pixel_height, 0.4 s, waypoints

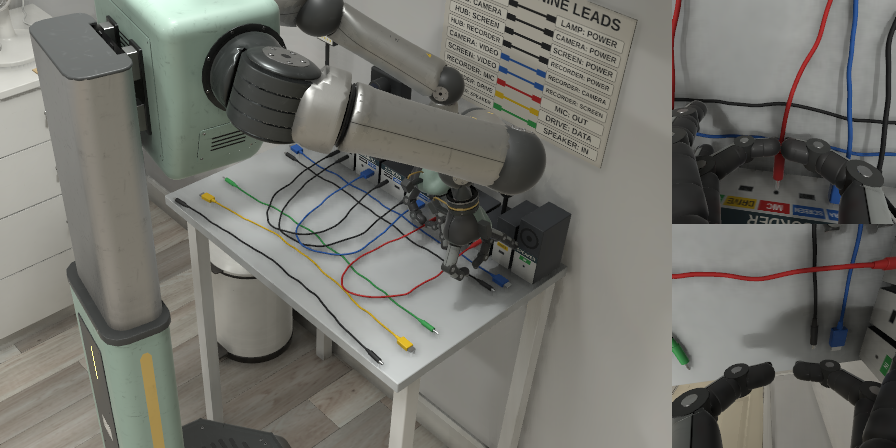R 284 1094 1283, 20 98 -7, 74 -10 67, 15, tips 0 -17 129, 23 103 129, 0 15 130, -23 103 129. L 211 1122 1463, -7 98 -17, -68 8 73, 0, tips 0 7 129, 23 -77 145, 0 -11 131, -23 -77 145. Base. Camera 1156, 1 61 79, 100 -2 0

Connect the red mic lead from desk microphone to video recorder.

R470270062500500500499t500500500i500500500r500500500 L425223030499500500500t500494496i500500500m500510494r500500500 B500500500
